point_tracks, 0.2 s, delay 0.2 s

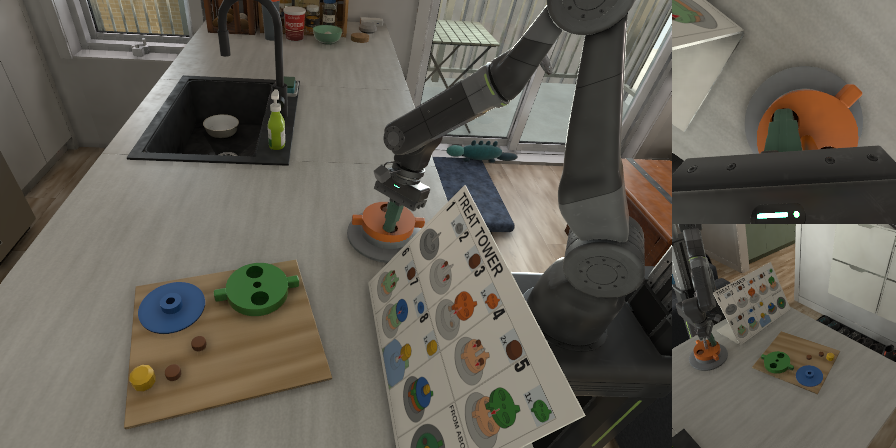R 123 4 972, -22 84 49, -71 -48 51, 0. Base. Camera 697, 5 -76 -65
0: (404.0, 177.9, 0.913)
1: (391.9, 226.8, 0.967)
2: (385.1, 222.6, 0.977)
base: (0.000, 0.000, 0.000)

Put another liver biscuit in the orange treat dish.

0: (404.7, 173.4, 0.905)
1: (392.4, 223.1, 0.959)
2: (385.6, 218.9, 0.969)
